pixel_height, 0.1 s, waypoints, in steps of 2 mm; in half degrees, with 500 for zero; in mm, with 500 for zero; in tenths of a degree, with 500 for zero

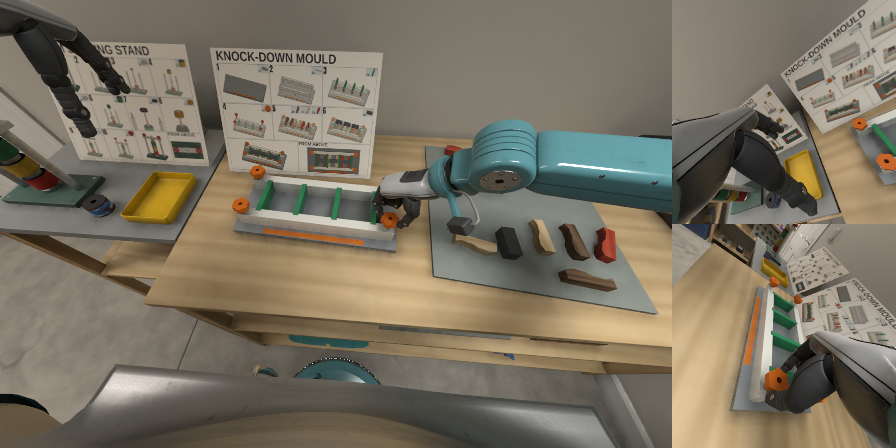R 114 379 278, 0 100 1, -81 0 59, 18, tips 15 23 125, 15 68 126, 7 45 63. L -337 169 327, 0 100 0, 18 0 -98, 96, tips 15 12 123, 21 -106 124, 4 -106 125. Base. Camera 1290, 0 82 57, 100 0 0

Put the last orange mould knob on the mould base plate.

R389218452499501501485t501509498i501491498m500500500 L103104561500500500500 B500500500
